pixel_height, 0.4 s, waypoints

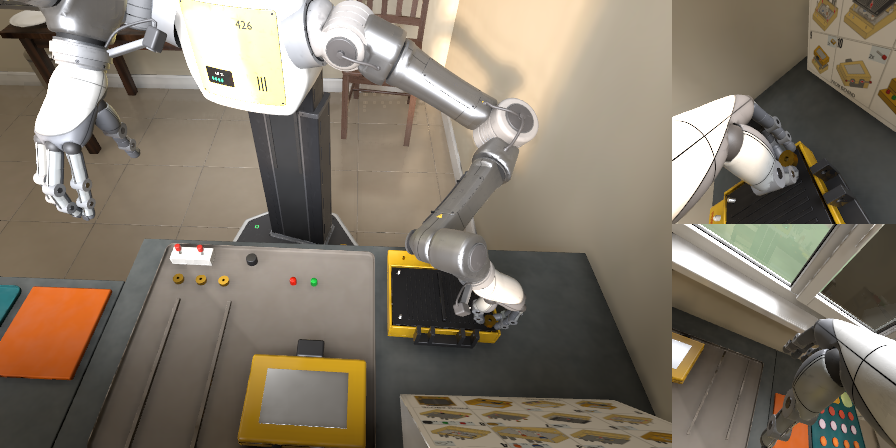R -319 394 411, 0 100 0, -30 0 -95, 104, tips 9 -10 133, 25 112 135, 7 113 135, -11 113 131. L 319 769 378, 1 100 0, -100 1 9, 17, tips 15 -31 134, 26 -65 136, 6 -64 135, -11 -45 64. Base. Camera 836, 0 77 64, 100 0 0

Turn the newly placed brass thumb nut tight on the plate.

R111176442500500500500 L490319066500606501485t501494499i499505498m501501500r500500500 B500500500
